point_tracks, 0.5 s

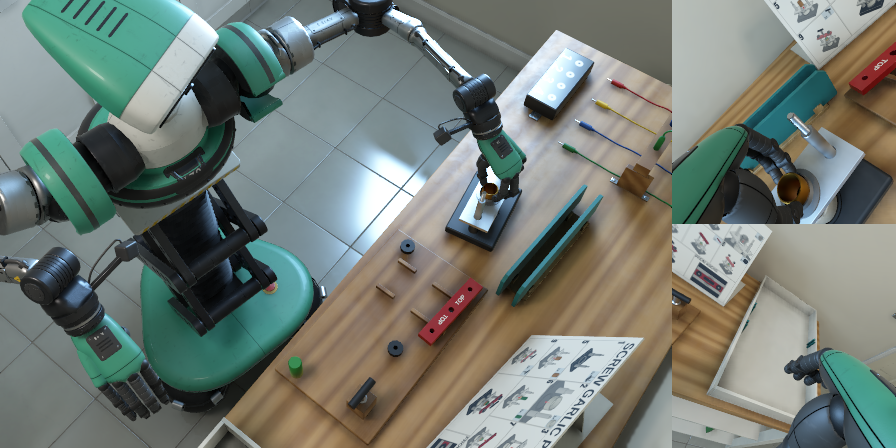R -301 227 1095, 2 50 86, 65 65 -39, 96, tips 15 -12 123, 21 106 124, 4 106 125, -13 107 122, -28 104 102. L 322 -73 1476, 2 50 86, -65 -65 39, 25, tips 14 -24 124, 24 -65 126, 6 -63 125, -10 -43 56, -22 -42 51. Base. Camera 2223, -2 -50 -86
0: (116.2, 343.1, 0.991)
1: (118.0, 344.1, 1.117)
2: (159.2, 399.7, 1.072)
3: (0.015, -0.012, 0.123)
4: (0.021, 0.106, 0.124)
5: (0.004, 0.106, 0.125)
6: (-0.013, 0.107, 0.122)
7: (-0.028, 0.104, 0.102)
10: (501.8, 153.5, 1.373)
11: (483.3, 180.9, 1.485)
12: (499.3, 194.6, 1.467)
13: (0.014, -0.024, 0.124)
14: (0.024, -0.065, 0.126)
15: (0.006, -0.063, 0.125)
16: (-0.010, -0.043, 0.056)
17: (-0.022, -0.042, 0.051)
base: (0.000, 0.000, 0.000)

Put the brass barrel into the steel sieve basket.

0: (116.2, 343.0, 0.991)
1: (117.9, 344.1, 1.117)
2: (159.2, 399.6, 1.072)
10: (501.6, 153.6, 1.373)
11: (482.5, 180.5, 1.486)
12: (499.7, 195.1, 1.467)
13: (0.014, -0.023, 0.124)
14: (0.024, -0.067, 0.126)
15: (0.006, -0.065, 0.125)
17: (-0.021, -0.042, 0.051)
